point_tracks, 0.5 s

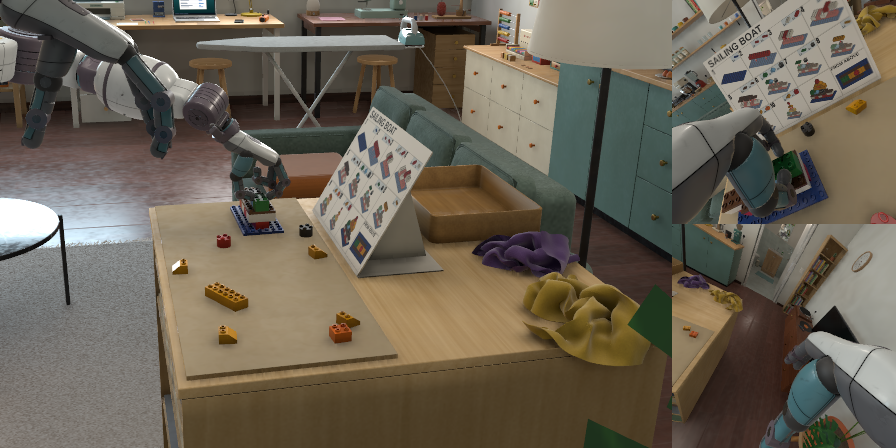R -266 -98 977, -3 94 34, 100 3 0, 119, tips 21 -14 152, 30 130 154, 6 130 155. L -175 -56 2043, -1 95 33, -95 10 -31, 13, tips 25 -34 133, 26 -80 135, 9 -55 79. Base. Camera 736, 2 -94 -35
0: (88.8, 25.1, 0.936)
1: (33.6, 132.7, 0.977)
2: (158.3, 136.7, 0.977)
3: (0.021, -0.014, 0.152)
4: (0.030, 0.130, 0.154)
5: (0.006, 0.130, 0.155)
10: (258.7, 148.7, 2.004)
11: (252.7, 199.5, 2.038)
12: (266.5, 198.3, 2.048)
13: (0.025, -0.034, 0.133)
14: (0.026, -0.080, 0.135)
15: (0.009, -0.055, 0.079)
base: (0.000, 0.000, 0.000)

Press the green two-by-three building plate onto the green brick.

0: (90.9, 24.7, 0.938)
1: (35.6, 132.0, 0.979)
2: (160.1, 136.2, 0.979)
10: (258.9, 150.7, 2.007)
11: (255.3, 201.1, 2.043)
12: (263.6, 200.4, 2.049)
13: (0.026, -0.051, 0.126)
14: (0.029, -0.062, 0.127)
